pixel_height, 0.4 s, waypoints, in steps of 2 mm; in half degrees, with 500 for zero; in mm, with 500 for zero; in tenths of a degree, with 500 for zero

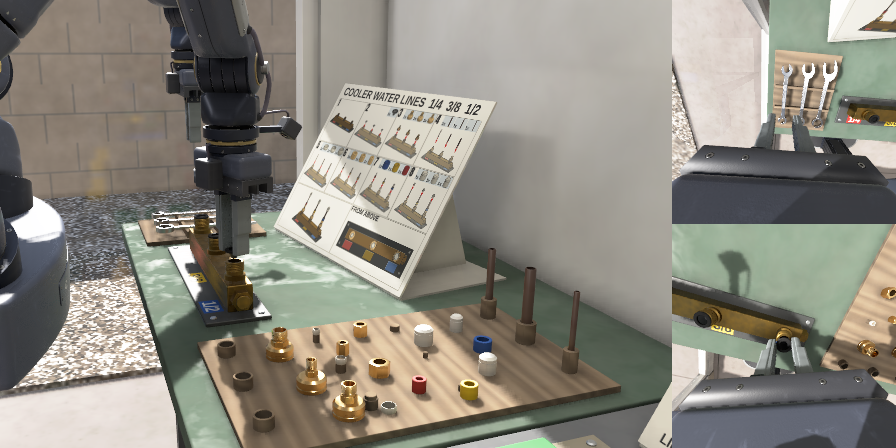R -130 262 888, 0 100 -1, 67 0 -74, 22. L -264 181 1326, 0 100 0, 35 0 -94, 24. Base. Camera 1131, 0 26 97, 100 -1 0

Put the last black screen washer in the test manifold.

R233251429500500500498 L193134475500500500500 B500500500
